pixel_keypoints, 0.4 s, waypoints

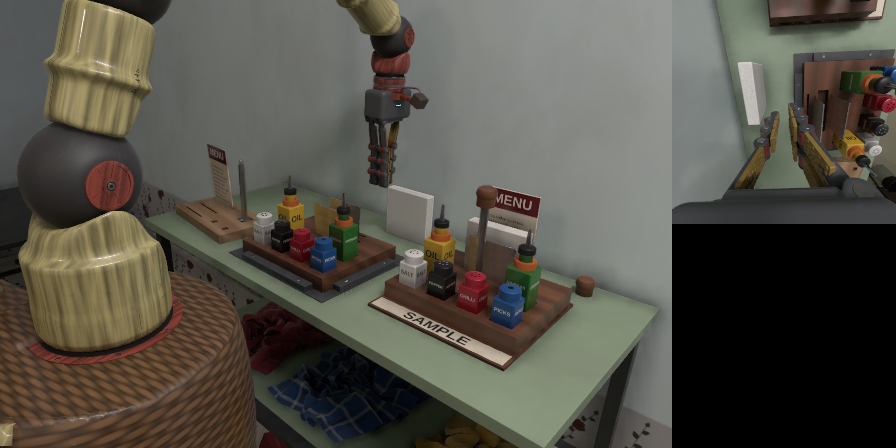R 101 -102 1091, -3 93 36, -71 23 -66, 15. Base. Camera 460, 1 -93 -37

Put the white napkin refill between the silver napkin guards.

R579344519582424525566431511 B500500500
